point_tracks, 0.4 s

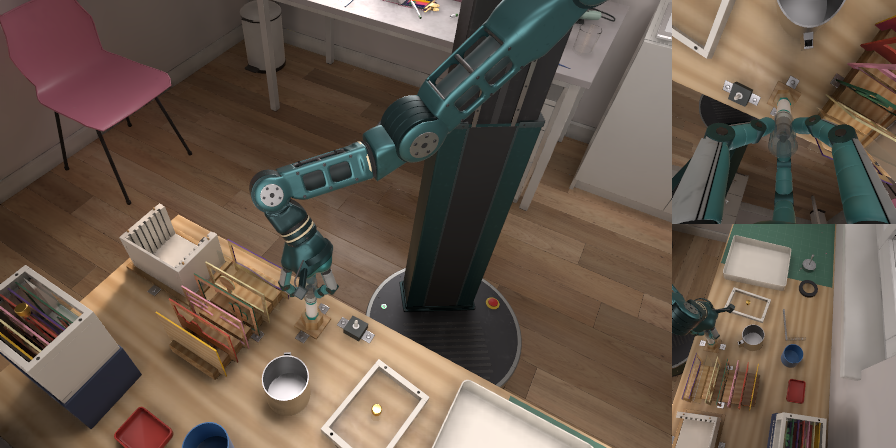R -52 125 968, 0 65 76, -83 -42 37, 23, tips 0 -21 151, 17 10 152, -16 9 151. Base. Camera 959, 0 -65 -76
0: (305.9, 249.1, 0.876)
1: (317.6, 291.0, 0.960)
2: (300.2, 280.8, 0.975)
3: (0.000, -0.021, 0.151)
4: (0.017, 0.010, 0.152)
5: (-0.016, 0.009, 0.151)
base: (0.000, 0.000, 0.000)

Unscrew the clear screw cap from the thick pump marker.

0: (305.7, 249.2, 0.876)
1: (318.0, 291.8, 0.959)
2: (299.4, 280.2, 0.976)
3: (0.000, -0.024, 0.152)
4: (0.019, 0.011, 0.152)
5: (-0.018, 0.011, 0.152)
